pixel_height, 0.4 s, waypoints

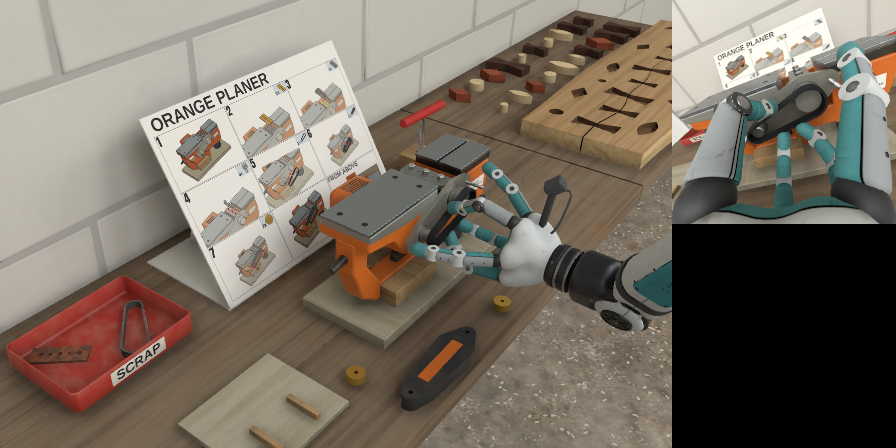R 170 568 881, -77 -2 64, 16 96 23, 32, tips 0 -25 146, 89 -29 145, 14 20 146, -13 17 146, -90 -29 145. Base. Camera 698, 0 54 84, 100 0 0

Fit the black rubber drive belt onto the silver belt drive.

R449218130500500500485t500519490i501500499m497485494r504483492l500500500 B500500500
